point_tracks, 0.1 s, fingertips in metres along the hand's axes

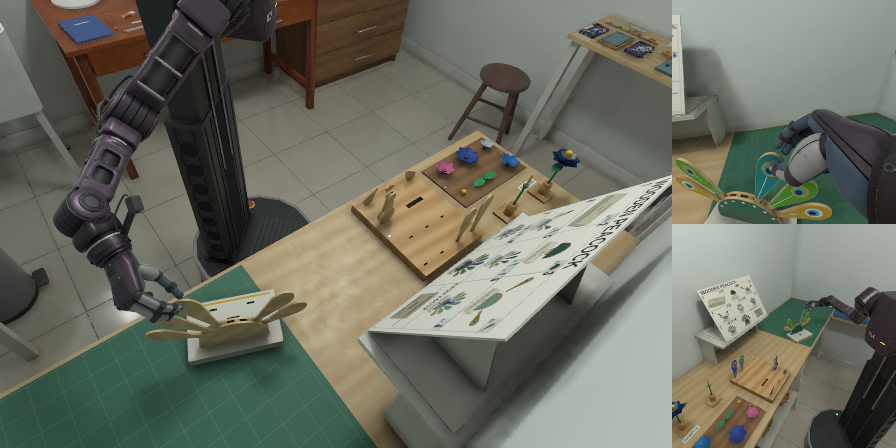R -264 128 644, 67 49 56, 13 66 -74, 15, tips 13 25 103, 21 52 105, 6 53 105, -8 35 48, -18 35 43. Base. Camera 791, 8 -62 -78
0: (101.6, 269.6, 0.577)
1: (176.4, 292.2, 0.657)
2: (172.7, 309.4, 0.631)
3 thumb: (0.013, 0.025, 0.103)
4 index: (0.021, 0.052, 0.105)
5 middle: (0.006, 0.053, 0.105)
6 ring: (-0.008, 0.035, 0.048)
7 little: (-0.018, 0.035, 0.043)
base: (0.000, 0.000, 0.000)

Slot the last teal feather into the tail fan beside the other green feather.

0: (103.5, 262.1, 0.566)
1: (180.1, 282.8, 0.650)
2: (175.8, 304.7, 0.618)
3 thumb: (0.012, 0.021, 0.104)
4 index: (0.020, 0.058, 0.105)
5 middle: (0.006, 0.058, 0.105)
6 ring: (-0.008, 0.033, 0.053)
7 little: (-0.018, 0.034, 0.048)
